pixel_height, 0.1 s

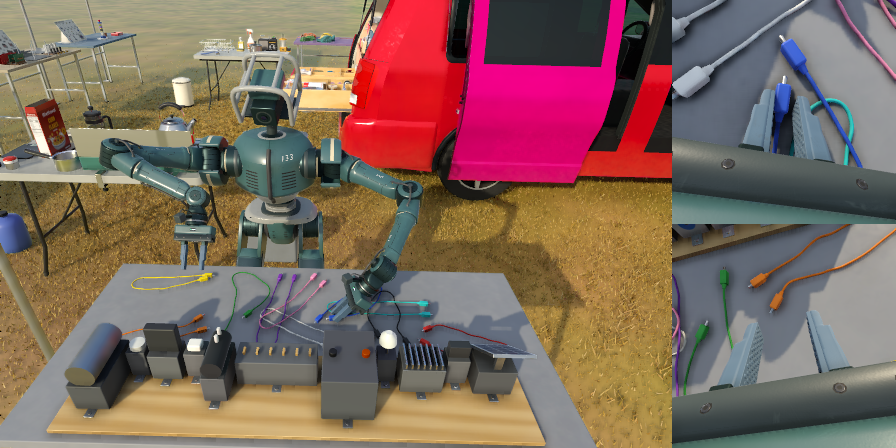R -413 751 971, -1 77 -64, -100 0 2, 42. L 21 879 908, -63 77 -10, -17 -1 99, 19. Base. Camera 894, 1 52 85, 100 -2 0

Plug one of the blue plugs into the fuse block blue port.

R192265144 L336314016 B500500500
